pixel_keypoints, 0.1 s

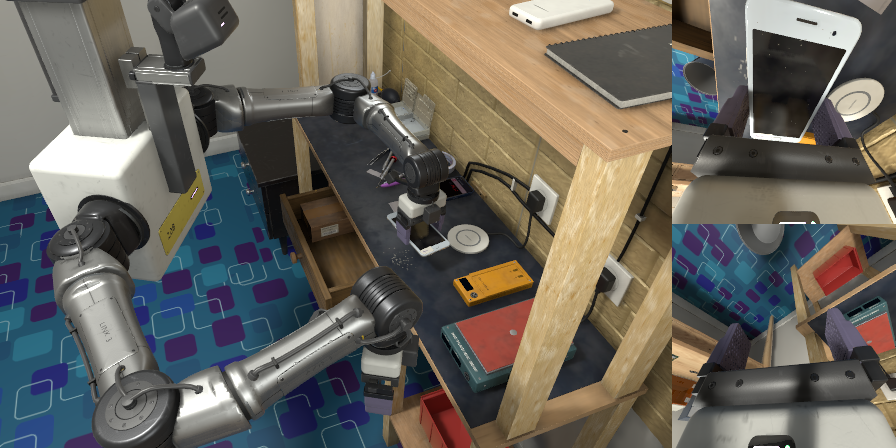R 72 232 833, 4 74 67, 19 -66 73, 94. L 193 13 1257, 3 74 67, 88 -33 33, 78. Base. Camera 934, -4 -74 -67

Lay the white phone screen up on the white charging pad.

R548652500 L604441506614493502584510509 B500500500
